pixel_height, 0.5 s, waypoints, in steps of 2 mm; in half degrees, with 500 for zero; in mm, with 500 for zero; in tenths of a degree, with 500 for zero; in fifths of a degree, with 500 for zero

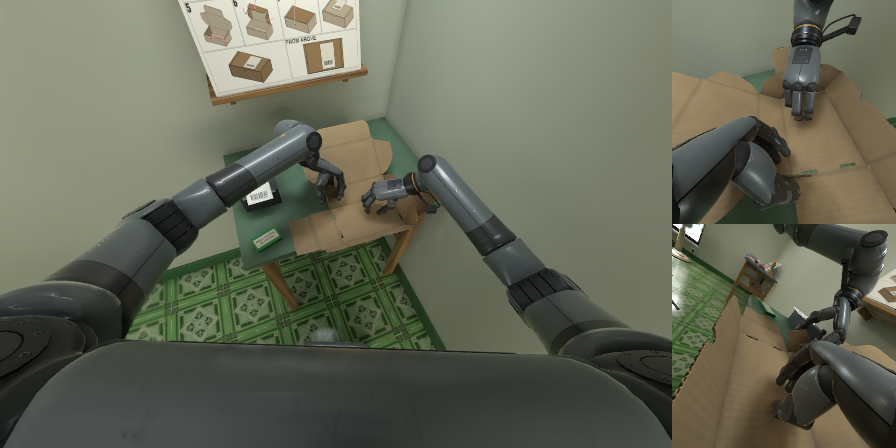R 124 622 441, -23 97 3, -97 -23 12, 20, tips 17 29 123, 25 65 124, 6 65 124, -13 40 67. L -18 582 461, -2 91 -41, -82 -25 -52, 36, tips 17 -21 124, 26 -73 124, 6 -73 125, -13 -40 67. Base. Head 2 58. Camera 1445, 0 85 53, 100 0 0

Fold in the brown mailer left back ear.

R373212406499500501508t503492502i500500500m500500500r500500500 L331196431499500500484t500491500i500508500m500510500r500500500 B500500500 E499500
